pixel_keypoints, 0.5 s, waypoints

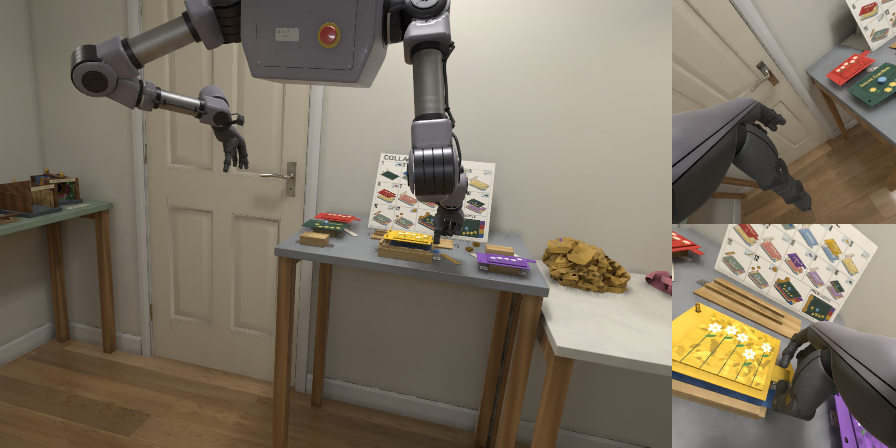R 296 56 1301, -18 94 30, 40 -21 89, 8, tips 15 28 109, 22 60 110, 5 44 67, -12 41 60, -27 39 54. L -319 -181 1399, -7 97 24, -26 22 -94, 96, tips 15 12 123, 26 -105 124, 5 -106 125, -16 -106 122, -40 -102 103. Base. Camera 400, 7 -97 -24

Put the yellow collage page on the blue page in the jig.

R608477503598536506599533500t501504498i499494497m500500501r500500501l500500501 L399356500 B500500500
